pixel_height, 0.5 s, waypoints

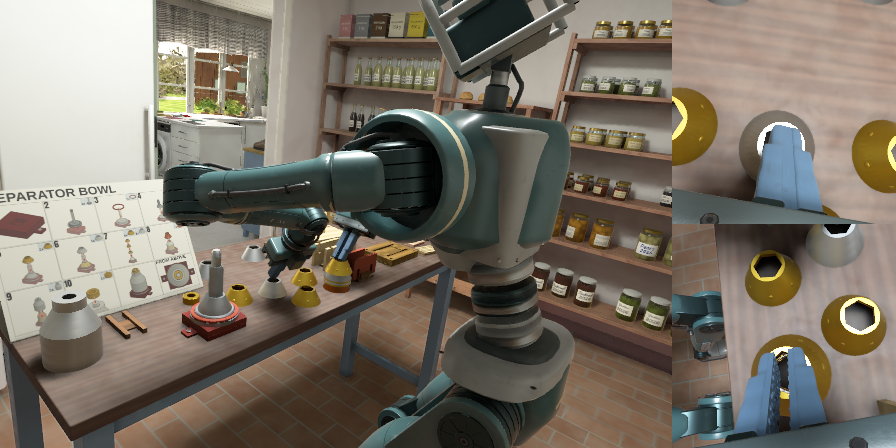R 51 381 1030, -37 82 -44, -77 -1 63, 9. L -106 417 965, -38 82 43, 76 1 65, 0. Base. Camera 470, 3 28 96, 99 -10 0

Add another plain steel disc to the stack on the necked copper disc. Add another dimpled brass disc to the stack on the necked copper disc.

R339258078500500500502 L273275043500501500504 B500500500
